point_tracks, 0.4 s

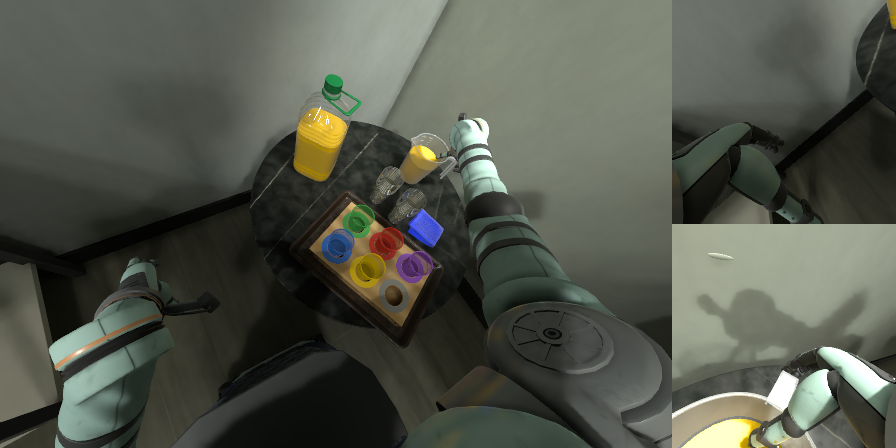R 398 -219 794, -26 -4 96, 89 39 25, 71, tips 13 -2 105, 18 82 106, 3 82 105. L -306 112 401, -24 40 89, 61 77 -19, 81, tips 13 10 103, 18 -89 104, 3 -89 105. Base. Head -29 39. Camera 1044, 23 -40 -89
0: (476.8, 152.2, 0.678)
1: (437.3, 155.3, 0.782)
2: (456.9, 167.1, 0.805)
3: (0.013, -0.002, 0.105)
4: (0.018, 0.082, 0.106)
5: (0.003, 0.082, 0.105)
10: (124.1, 271.4, 0.295)
11: (177.8, 309.1, 0.392)
12: (151.2, 263.0, 0.411)
13: (0.013, 0.010, 0.103)
14: (0.018, -0.089, 0.104)
15: (0.003, -0.089, 0.105)
base: (0.000, 0.000, 0.000)
head: (-0.498, 0.680)

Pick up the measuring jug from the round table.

0: (476.2, 152.6, 0.680)
1: (437.2, 155.8, 0.784)
2: (456.2, 167.3, 0.807)
3: (0.013, -0.001, 0.105)
4: (0.018, 0.080, 0.106)
5: (0.003, 0.079, 0.105)
10: (123.9, 271.6, 0.295)
11: (177.6, 309.2, 0.392)
12: (151.1, 263.1, 0.410)
head: (-0.495, 0.681)
